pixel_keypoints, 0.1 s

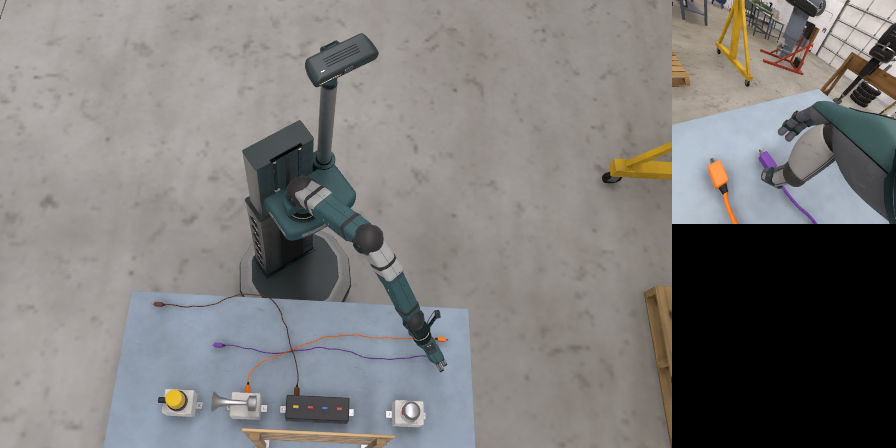R 370 483 2244, 22 33 92, 40 83 -39, 56, tips 15 11 124, 24 82 125, 6 83 125. Base. Camera 3116, 5 -41 -91

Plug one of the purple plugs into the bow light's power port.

R596688509593683507602707509t500505500i500495500m500495500 B500500500
